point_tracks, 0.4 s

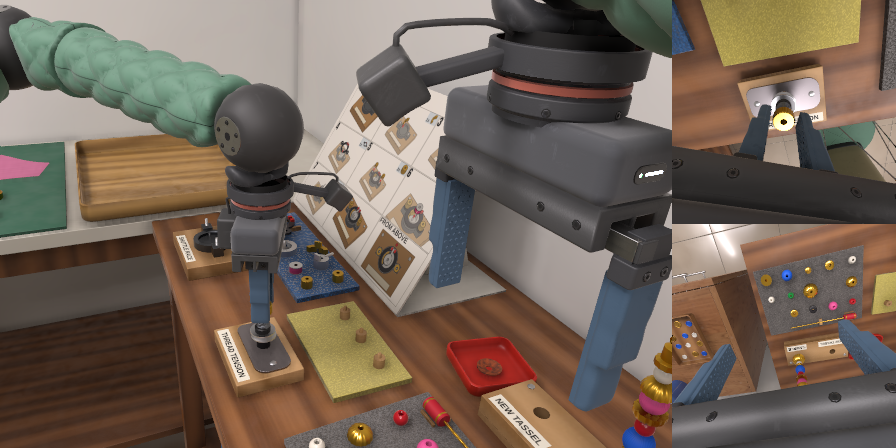R 100 53 318, -4 90 43, -44 -40 80, 110. L -85 92 646, -4 90 43, -1 43 -90, 28. Camera 447, 4 -90 -43
0: (552.7, 107.4, 0.267)
1: (602.2, 387.6, 0.266)
2: (441.2, 262.7, 0.370)
10: (260.0, 207.9, 0.595)
11: (258.9, 314.0, 0.625)
12: (264.1, 290.9, 0.668)

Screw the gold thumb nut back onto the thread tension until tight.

0: (552.3, 107.4, 0.266)
1: (601.7, 387.7, 0.266)
2: (440.9, 262.5, 0.370)
10: (260.4, 207.5, 0.595)
11: (276.9, 309.8, 0.633)
12: (248.1, 294.2, 0.660)
